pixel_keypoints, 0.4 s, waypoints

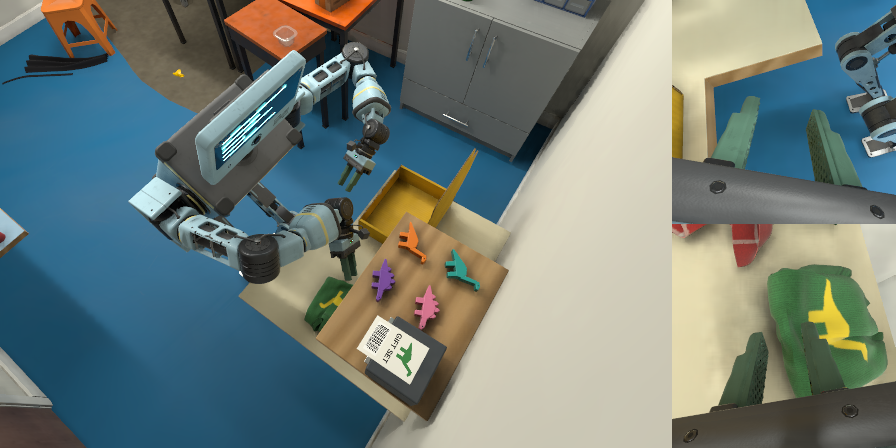R 46 156 1183, 19 96 19, -49 26 -83, 29. L 33 -136 1335, -49 83 27, -51 -52 69, 40. Base. Camera 1936, -3 -46 -89

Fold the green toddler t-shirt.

R507513482518560497512573489 L526396501
